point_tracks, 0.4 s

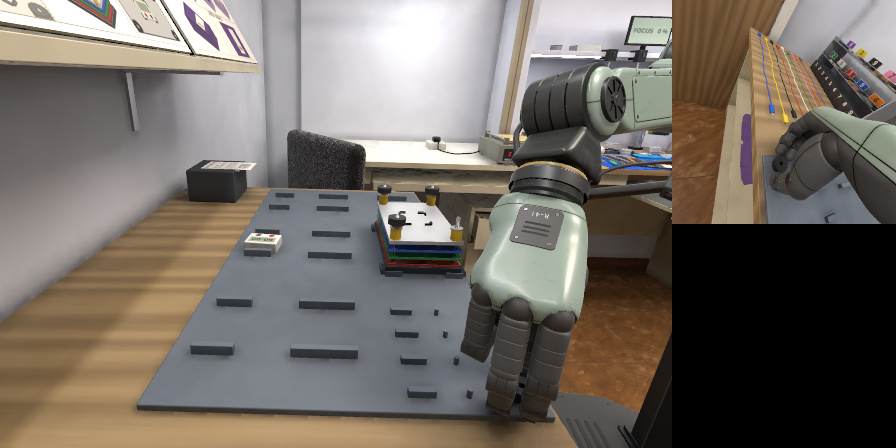R 169 142 351, -2 93 36, -56 28 -78, 30, tips 19 32 149, 31 80 150, 8 80 150, -13 49 80. Base. Camera 281, 3 -93 -36
0: (550.5, 260.4, 0.308)
1: (526.2, 363.8, 0.370)
2: (516.1, 396.8, 0.332)
3: (0.019, 0.032, 0.149)
4: (0.031, 0.080, 0.150)
5: (0.008, 0.080, 0.150)
6: (-0.013, 0.049, 0.080)
base: (0.000, 0.000, 0.000)

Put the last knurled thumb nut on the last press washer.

0: (550.6, 260.9, 0.309)
1: (525.2, 367.3, 0.367)
2: (517.2, 393.2, 0.336)
3: (0.019, 0.038, 0.149)
4: (0.031, 0.075, 0.150)
5: (0.008, 0.075, 0.150)
6: (-0.013, 0.049, 0.079)
